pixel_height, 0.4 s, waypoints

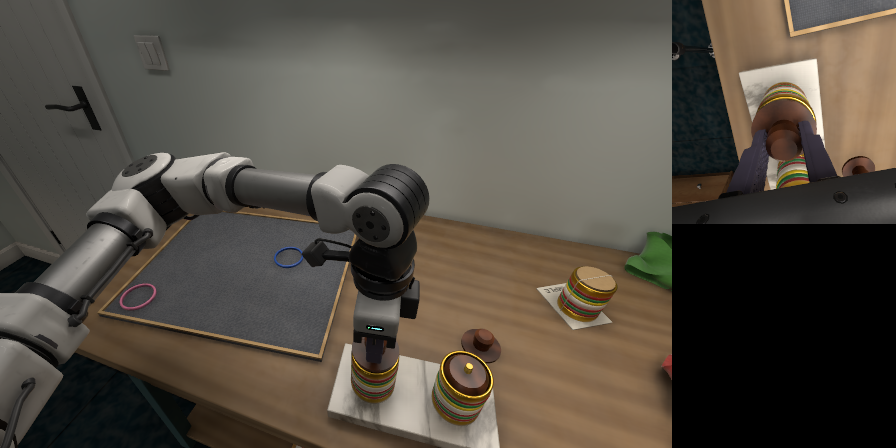R 46 404 267, 0 100 0, 20 0 98, 31. Base. Camera 538, -1 60 80, 100 2 0

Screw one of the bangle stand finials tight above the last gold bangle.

R375340134501502500510 B499500500
